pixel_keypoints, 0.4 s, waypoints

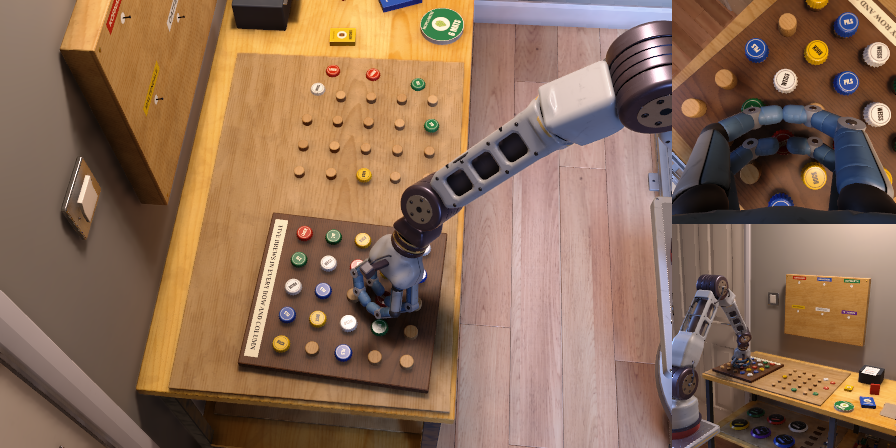R 65 137 1432, -33 69 65, -62 -67 40, 0, tips 18 -7 131, 18 6 132, -18 10 127, -18 -14 127. Base. Camera 1370, -6 -48 -88

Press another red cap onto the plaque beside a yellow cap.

R565529497548616491530586500t500483501i500519499m500520506r500485506 B500500499
